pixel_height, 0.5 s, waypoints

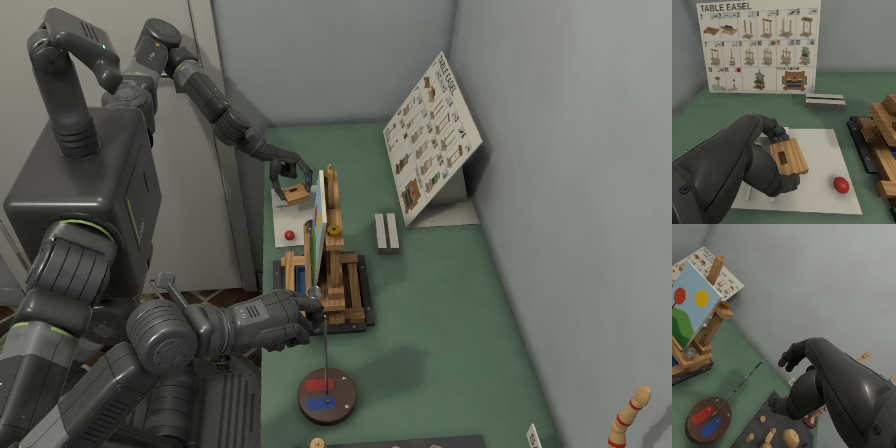R -65 710 484, 38 91 20, 80 -42 43, 46, tips 15 16 124, 24 77 125, 6 77 125, -10 40 66, -21 39 59. L -109 945 1069, 25 84 -49, -89 0 -46, 51, tips 14 -14 124, 24 -80 125, 6 -80 125, -10 -43 56, -22 -42 51. Base. Camera 1021, 0 71 71, 100 0 0

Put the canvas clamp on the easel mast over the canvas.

R294331311500500500499i500500500m500500500r500500500l500500500 L319154248496567499485t501478496i499512498m500511498r500501501l500500500 B500500500
